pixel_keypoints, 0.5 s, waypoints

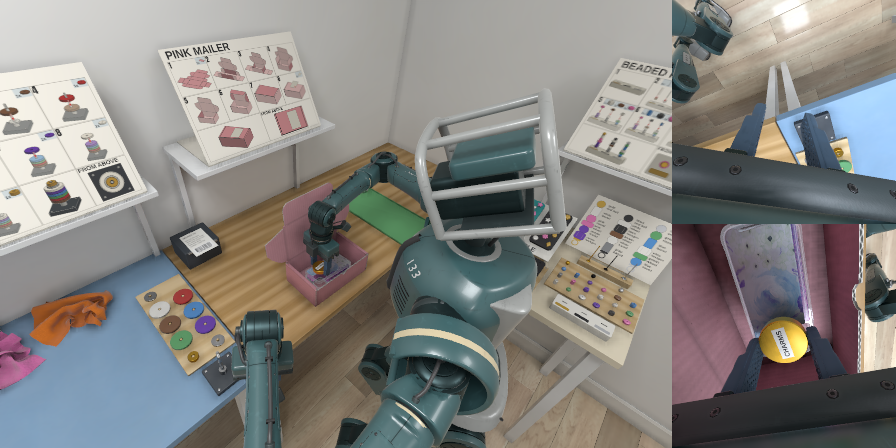R -49 132 1064, -5 76 64, 69 49 -53, 49. L -152 330 711, -13 73 67, -98 3 -22, 40. Base. Camera 1663, 5 -76 -65

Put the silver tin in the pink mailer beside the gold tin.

R484526513474556515492578509 L426692500 B500500500
